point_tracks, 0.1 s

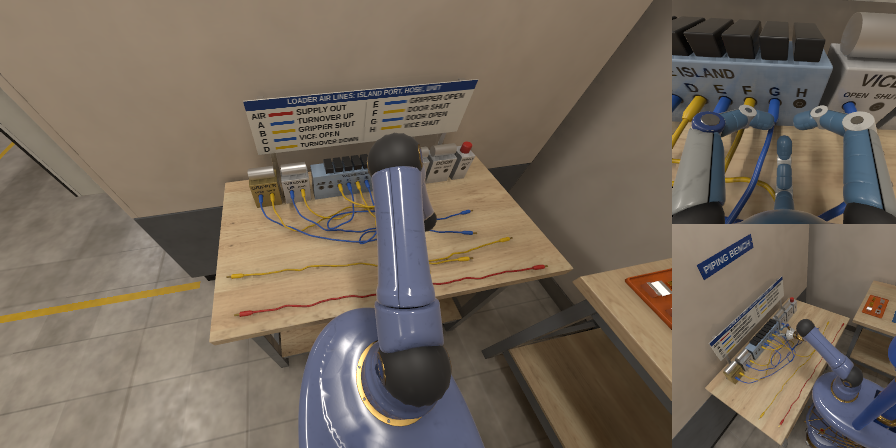R 201 -144 934, -19 -52 83, 90 25 36, 24, tips 0 -21 133, 17 10 133, -17 10 133. Base. Head -12 52. Camera 710, 0 -62 -79
0: (402.9, 198.3, 0.834)
1: (384.4, 182.1, 0.926)
2: (394.3, 185.8, 0.942)
3: (0.000, -0.021, 0.133)
4: (0.017, 0.010, 0.133)
5: (-0.017, 0.010, 0.133)
base: (0.000, 0.000, 0.000)
head: (-0.209, 0.907)

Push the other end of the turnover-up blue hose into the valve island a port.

0: (412.2, 193.4, 0.791)
1: (393.8, 179.6, 0.891)
2: (404.2, 183.8, 0.903)
3: (0.000, -0.020, 0.133)
5: (-0.018, 0.011, 0.133)
